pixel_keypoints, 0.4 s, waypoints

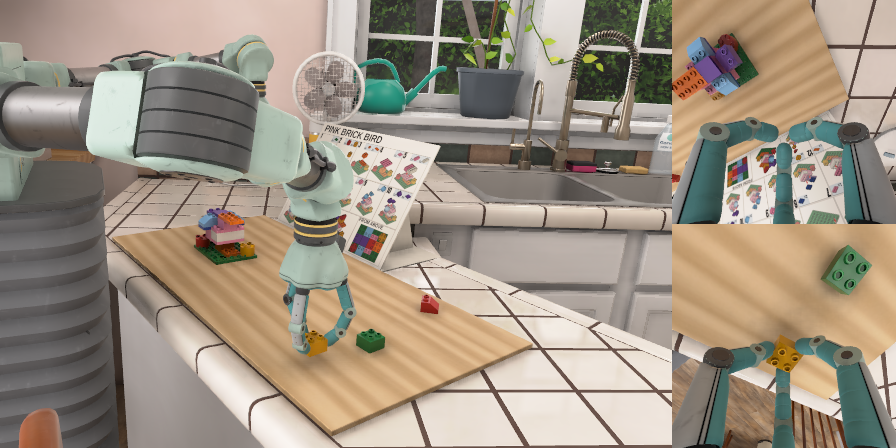R -35 164 820, -5 96 29, 63 25 -73, 28, tips 0 -20 145, 22 11 145, -20 10 145. L -197 -151 1354, -4 96 29, -57 -26 78, 15, tips 0 15 132, 13 -8 133, -14 -8 133. Base. Camera 442, 5 -96 -28

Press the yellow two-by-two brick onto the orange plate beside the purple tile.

R478539497468650490482664503t500516492i473488485m527488484 L417327500414402498419405502t500500500i500499500m499499500 B500500500
